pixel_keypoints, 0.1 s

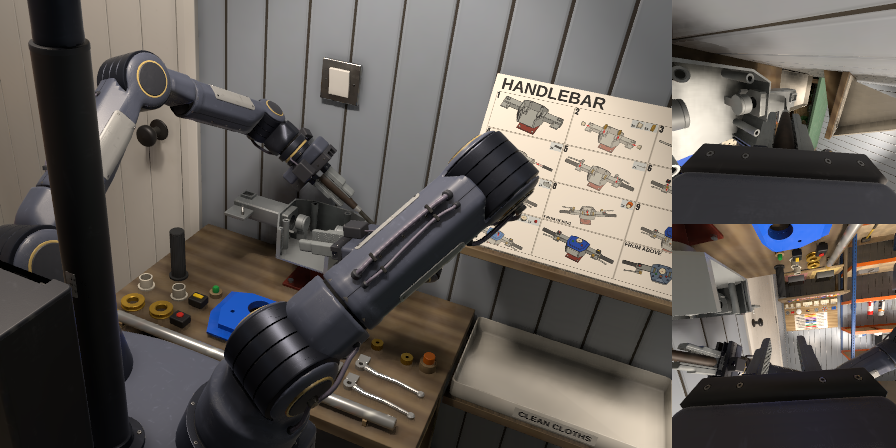R -43 30 1189, -86 -11 50, -50 38 -78, 36. L 15 -59 1331, 73 67 12, 61 -56 -56, 21. Base. Camera 850, 9 -86 -50

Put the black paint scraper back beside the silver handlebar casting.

R533536500 L452385503497442508490450499
